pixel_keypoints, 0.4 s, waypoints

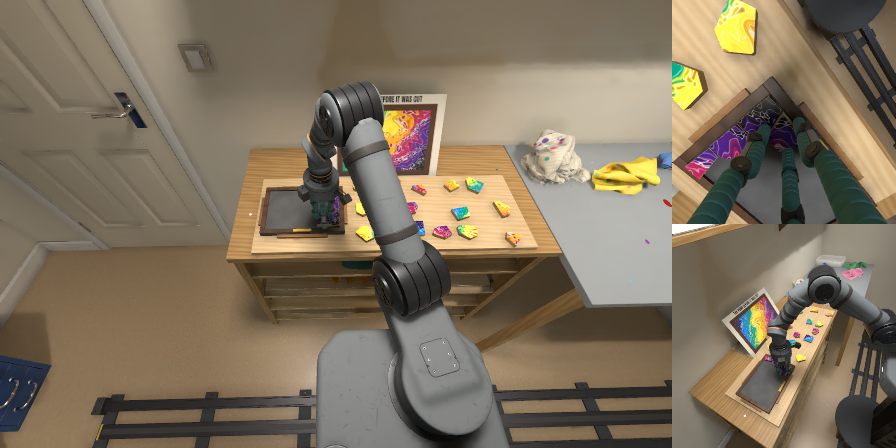R -40 -18 932, 0 58 81, 8 81 -58, 36. Base. Camera 814, 0 -58 -82

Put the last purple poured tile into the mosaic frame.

R485455501486482498487500504 B500500500
